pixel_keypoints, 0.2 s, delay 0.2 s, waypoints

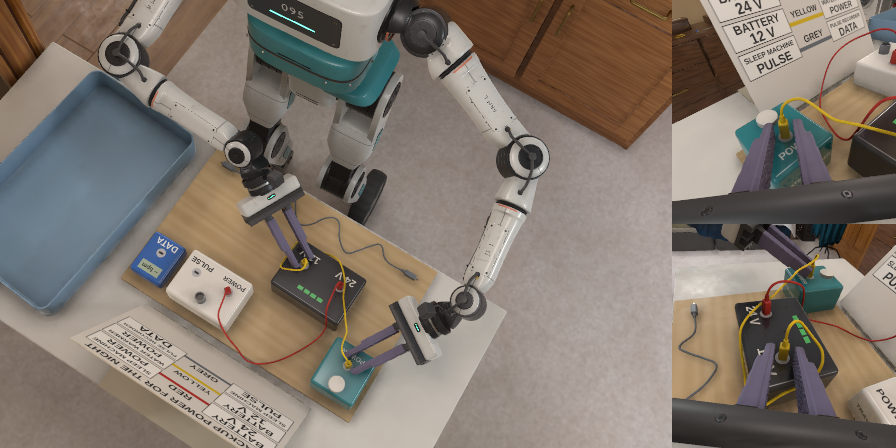R -73 70 1619, 43 85 32, -83 51 -24, 24. L 37 276 1552, -85 48 23, -41 -86 29, 24. Base. Camera 2467, 6 -34 -94

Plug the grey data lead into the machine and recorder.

R434461495468526496450542496 L579656496522681497531711497 B499500500
